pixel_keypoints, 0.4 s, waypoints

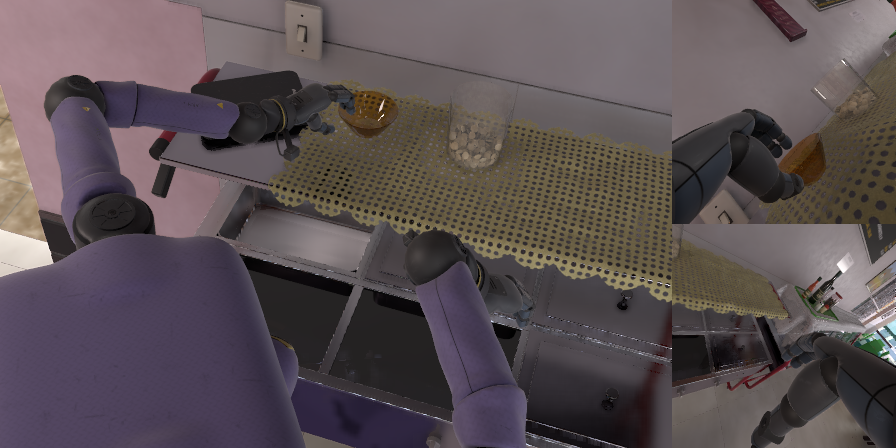R 201 132 1230, -2 69 72, 95 -20 22, 83, tips 17 -11 104, 26 92 107, 7 92 107. L 3 -197 1694, 49 24 84, -61 78 14, 34, tips 16 -16 106, 26 -65 107, 7 -65 107. Camera 2379, 2 -69 -73

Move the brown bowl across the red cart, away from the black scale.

R660557500612657500682632500 L470307505495357504512327505t501494500i500505500m500505500
